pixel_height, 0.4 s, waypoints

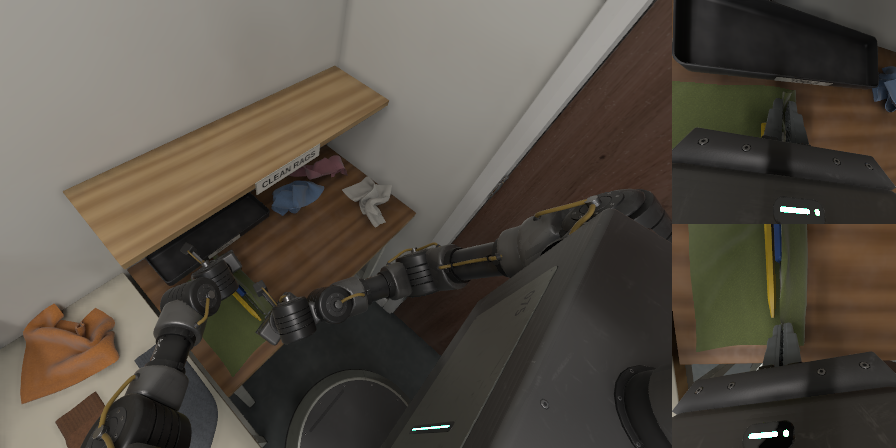R -60 814 260, -28 91 31, 52 -12 85, 2. L -217 814 400, -22 78 58, 79 -21 58, 7. Camera 868, 11 82 56, 99 -13 0

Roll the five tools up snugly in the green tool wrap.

R265321048505504496500 L212268049508496491499
